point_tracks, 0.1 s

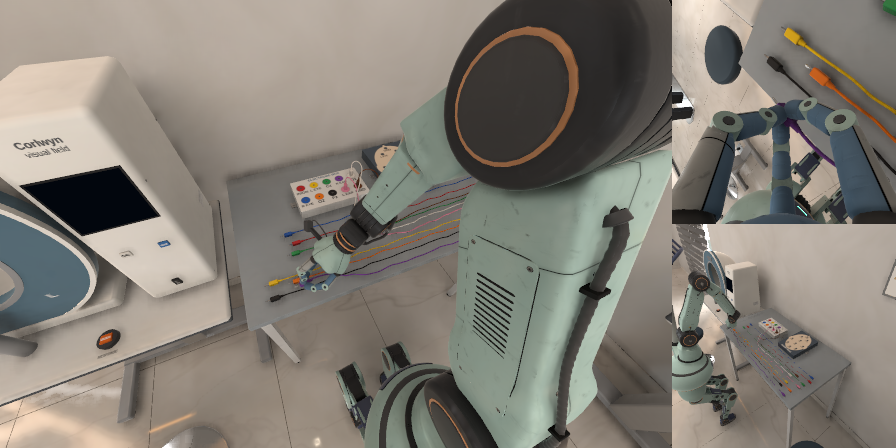R -76 143 591, -61 65 45, 70 17 70, 3, tips 0 -5 144, 10 3 146, -12 3 146. Base. Head -22 52. Camera 629, 0 -62 -79
0: (333.7, 251.2, 0.537)
1: (301.4, 279.3, 0.583)
2: (308.5, 279.3, 0.599)
3: (0.000, -0.005, 0.144)
4: (0.010, 0.003, 0.146)
5: (-0.012, 0.003, 0.146)
base: (0.000, 0.000, 0.000)
head: (-0.382, 0.908)

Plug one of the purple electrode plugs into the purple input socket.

0: (331.3, 234.4, 0.538)
1: (304.4, 264.1, 0.596)
2: (310.9, 263.9, 0.609)
3: (0.000, 0.003, 0.138)
4: (-0.009, -0.005, 0.134)
5: (0.007, -0.005, 0.134)
